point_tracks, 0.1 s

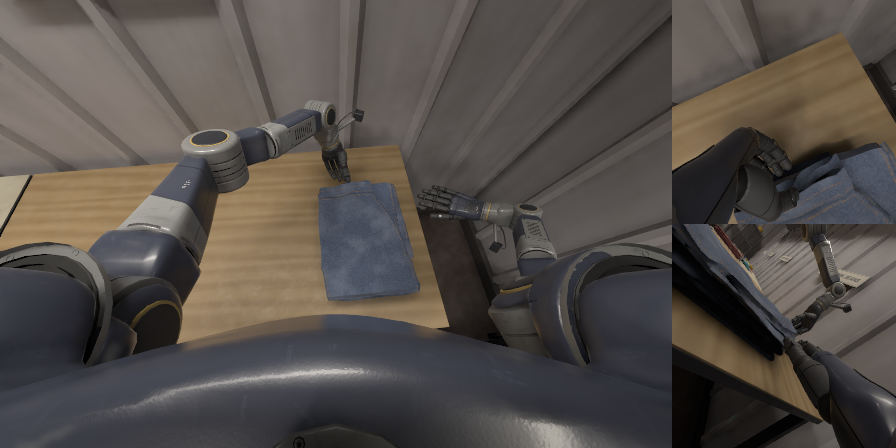R 356 -43 789, -37 1 93, -86 -37 -34, 29, tips 56 104 74, 27 143 97, 4 153 102, -18 145 98, -40 123 86. L 38 -162 772, 36 84 40, 8 40 -91, 23, tips 15 -28 124, 21 -66 125, 4 -66 125, -12 -66 122, -28 -68 109. Base. Head 0 66. Camera 1565, 0 -41 -91
0: (467.5, 208.6, 0.677)
1: (441.2, 213.5, 0.797)
2: (431.2, 208.1, 0.780)
3: (0.056, 0.104, 0.074)
4: (0.027, 0.143, 0.097)
5: (0.004, 0.153, 0.102)
6: (-0.018, 0.145, 0.098)
7: (-0.040, 0.123, 0.086)
10: (333.4, 141.7, 0.724)
11: (346.9, 177.4, 0.752)
12: (345.4, 174.8, 0.791)
13: (0.015, -0.028, 0.124)
14: (0.021, -0.066, 0.125)
15: (0.004, -0.066, 0.125)
16: (-0.012, -0.066, 0.122)
17: (-0.028, -0.068, 0.109)
base: (0.000, 0.000, 0.000)
head: (0.001, 1.150)

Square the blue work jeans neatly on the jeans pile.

0: (467.5, 208.6, 0.677)
1: (441.1, 213.6, 0.797)
2: (431.2, 208.1, 0.780)
3: (0.056, 0.104, 0.075)
6: (-0.017, 0.145, 0.098)
7: (-0.040, 0.122, 0.085)
10: (333.2, 140.5, 0.724)
11: (346.6, 176.2, 0.755)
12: (345.1, 173.3, 0.794)
14: (0.021, -0.066, 0.126)
15: (0.004, -0.066, 0.126)
16: (-0.012, -0.066, 0.121)
